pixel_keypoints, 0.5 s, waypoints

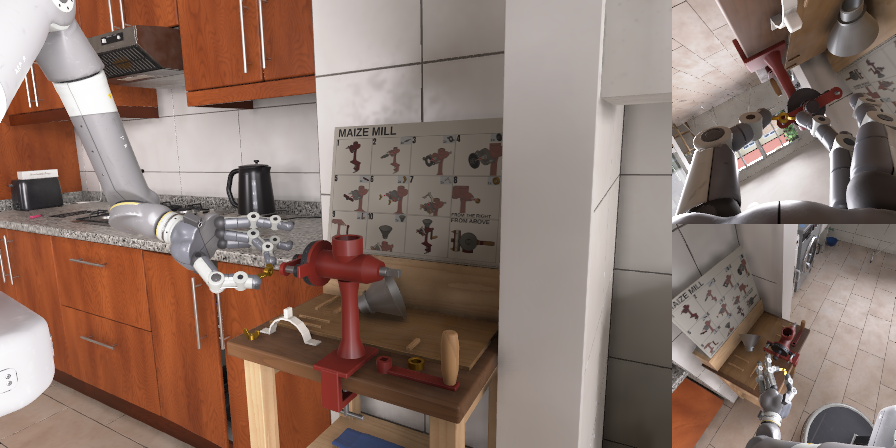R -142 82 867, 90 39 -20, 42 -65 63, 32, tips 0 -29 175, 30 94 177, 0 26 177, -30 95 176. Base. Camera 389, -4 -98 -18

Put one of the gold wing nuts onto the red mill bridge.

R367532482423572494430545475t500521493i500501499m500469487r500499501 B500500500
